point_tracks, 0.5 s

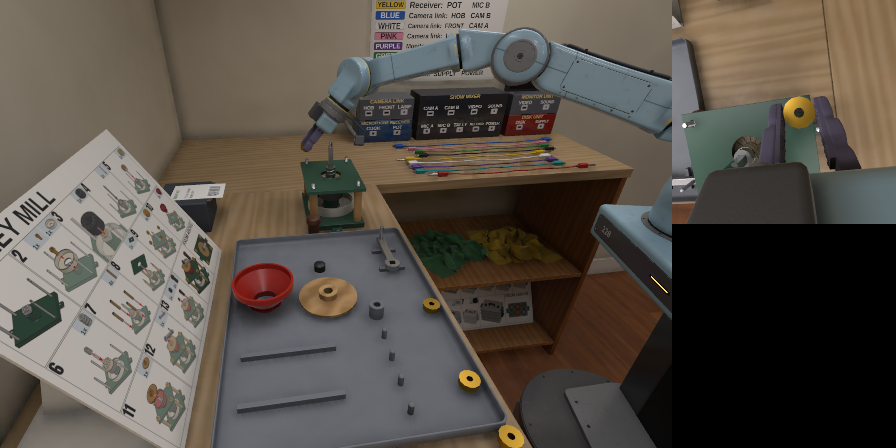R -67 -190 919, -61 73 30, -18 -49 85, 26. Camera 451, 0 -86 -50
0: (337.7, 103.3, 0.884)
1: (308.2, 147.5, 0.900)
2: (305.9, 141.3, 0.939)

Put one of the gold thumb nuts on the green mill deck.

0: (338.0, 108.3, 0.889)
1: (308.5, 151.8, 0.907)
2: (306.5, 146.1, 0.943)
